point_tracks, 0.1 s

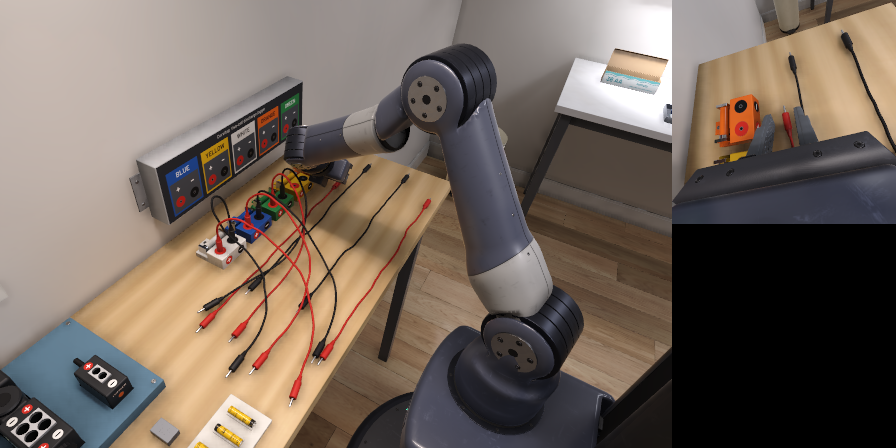R 1 -117 1029, 28 13 95, 89 34 -31, 30. Base. Camera 625, 7 -75 -66
0: (319.6, 161.1, 0.915)
1: (326.1, 171.2, 1.036)
2: (344.7, 177.7, 1.021)
base: (0.000, 0.000, 0.000)

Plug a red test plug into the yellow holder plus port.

0: (319.5, 163.0, 0.918)
1: (328.5, 173.4, 1.038)
2: (342.2, 178.3, 1.026)
